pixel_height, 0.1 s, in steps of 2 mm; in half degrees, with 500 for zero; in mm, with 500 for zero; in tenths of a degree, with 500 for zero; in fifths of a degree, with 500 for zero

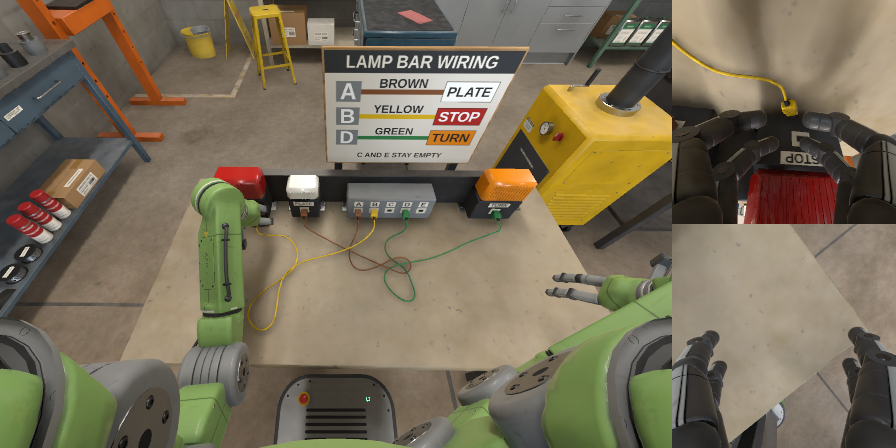R 538 539 178, 24 94 24, 79 -5 -62, 126, tips 18 -74 147, 18 74 147, -18 74 147, -18 -74 147. L -243 606 449, -6 88 48, -99 0 -13, 32, tips 18 24 131, 18 -24 131, -18 -13 143, -18 26 144. Base. Head 0 54. Camera 1490, 0 81 58, 100 0 0

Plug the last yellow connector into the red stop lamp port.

R594305476r500500500 L252219439495491499499i500500501m500495504r500504502 B500500500 E500500
